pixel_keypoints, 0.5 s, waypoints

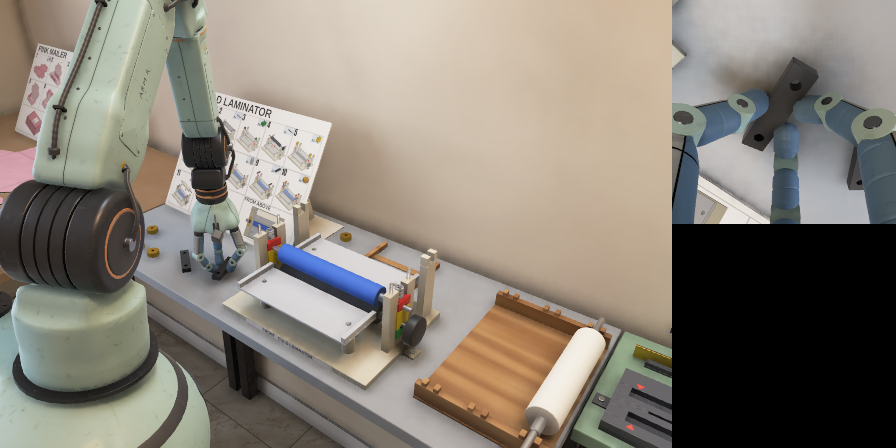R -233 80 1122, 0 87 49, -96 -13 24, 17, tips 0 -20 148, 12 9 146, -12 9 147. Base. Camera 644, 0 -87 -49

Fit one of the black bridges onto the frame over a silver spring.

R376417452389504456378501453t500511495i498493498m502492498
